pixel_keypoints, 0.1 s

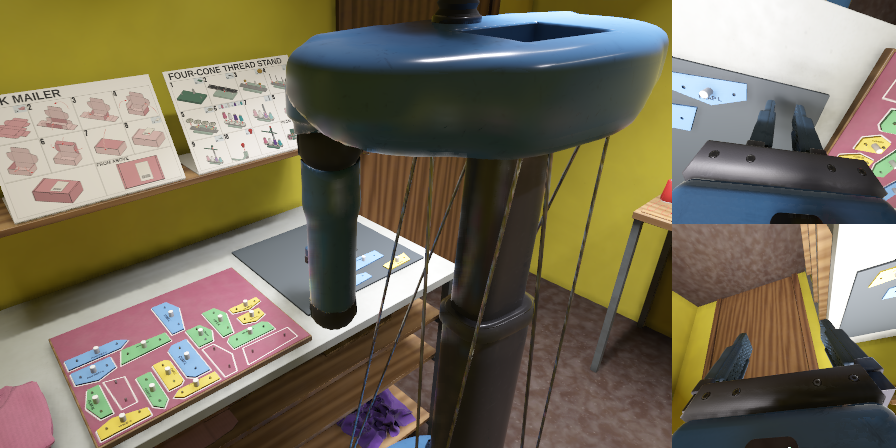R 466 -59 1545, -28 51 82, -86 26 -45, 94. L -31 161 1371, 1 89 46, -74 31 -59, 26. Base. Camera 846, -2 -89 -46

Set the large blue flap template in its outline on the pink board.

R669437500 L503517530498576529509568529 B500500500
